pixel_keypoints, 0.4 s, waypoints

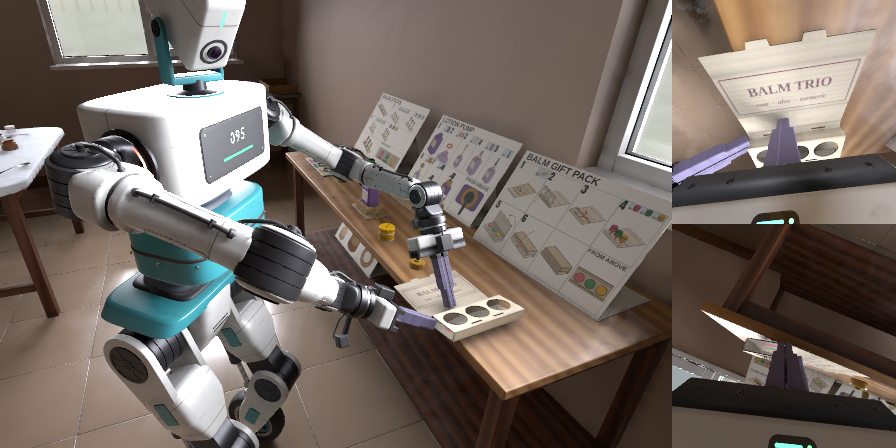R 203 216 910, 85 32 42, -38 -19 91, 1. L 267 183 974, 22 98 -2, 91 -20 36, 0. Base. Camera 628, 1 -89 -46

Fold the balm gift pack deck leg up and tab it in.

R546624510590646514587642507 L598545504612617506605621506 B500500500
